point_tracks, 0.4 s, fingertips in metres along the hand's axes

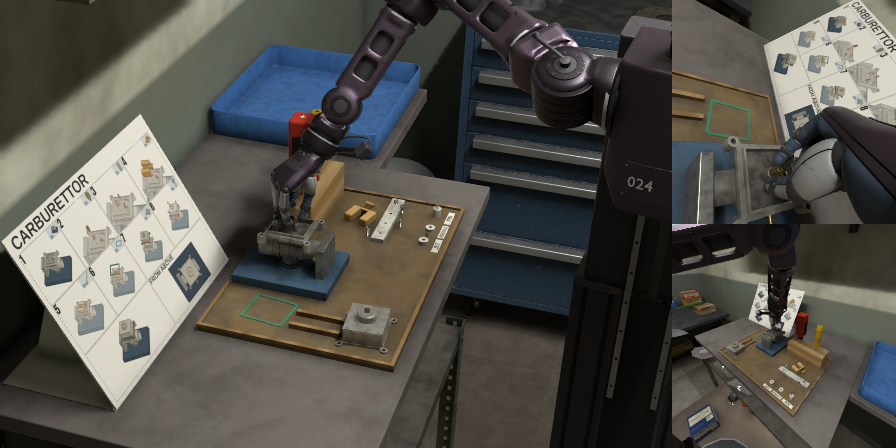R -68 -11 1875, -2 85 52, -84 27 -47, 6, tips 11 26 105, 15 52 106, 6 37 62, -8 33 56, -18 34 50. Base. Camera 2002, 1 -85 -53
0: (294.4, 152.7, 1.812)
1: (300.9, 214.1, 1.881)
2: (287.8, 218.2, 1.869)
3 thumb: (0.011, 0.026, 0.105)
4 index: (0.015, 0.052, 0.106)
5 middle: (0.006, 0.037, 0.062)
6 ring: (-0.008, 0.033, 0.056)
7 little: (-0.018, 0.034, 0.050)
base: (0.000, 0.000, 0.000)

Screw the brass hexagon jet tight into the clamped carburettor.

0: (294.3, 152.7, 1.812)
1: (299.5, 214.6, 1.880)
2: (289.2, 217.7, 1.871)
3 thumb: (0.007, 0.035, 0.104)
4 index: (0.020, 0.043, 0.105)
5 middle: (0.006, 0.037, 0.061)
7 little: (-0.018, 0.034, 0.051)
